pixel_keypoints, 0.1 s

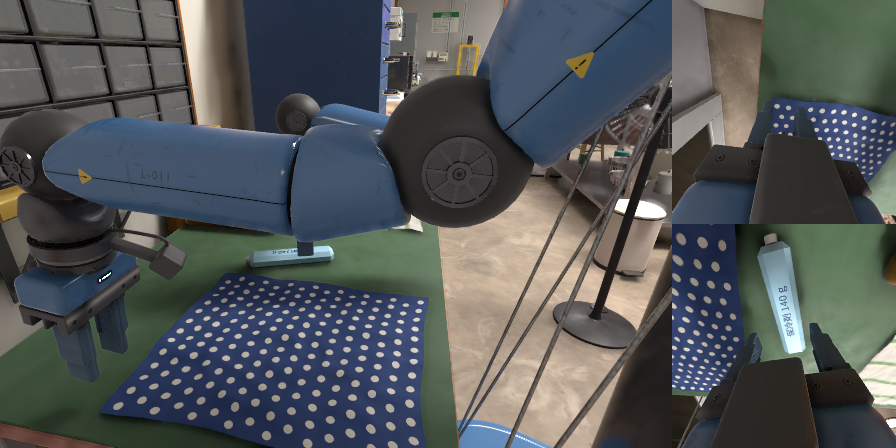R -59 29 715, 1 91 41, -12 -40 91, 70. L -258 142 415, -11 90 43, 22 -40 89, 32. Base. Camera 1129, -1 -91 -41

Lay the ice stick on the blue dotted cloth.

R463430503467538503465506503 L246553501 B500500500
